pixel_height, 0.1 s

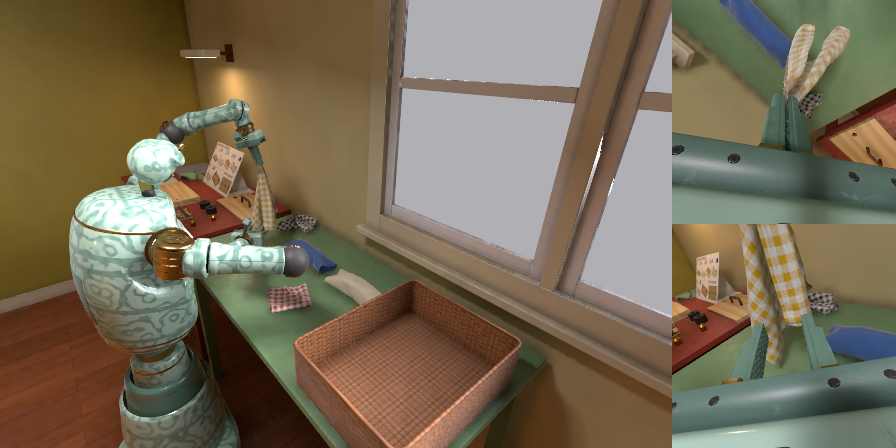R -317 623 1279, 13 4 99, 99 0 -13, 36. L -308 392 1408, 28 96 6, -89 23 40, 2. Base. Camera 819, 0 43 90, 100 0 0

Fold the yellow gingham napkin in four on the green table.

R255227196 L258161426491486500498 B500500500
